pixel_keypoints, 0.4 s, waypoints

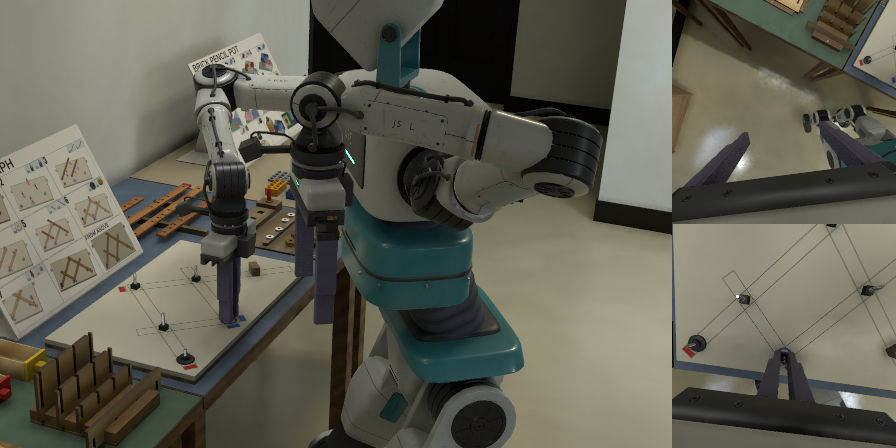R -197 161 1935, -4 92 39, 37 -35 86, 13. L -30 87 1390, -4 92 39, -21 -39 90, 128. Base. Camera 942, 4 -92 -39

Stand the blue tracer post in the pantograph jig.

R393543500387639497399623504 B500500500
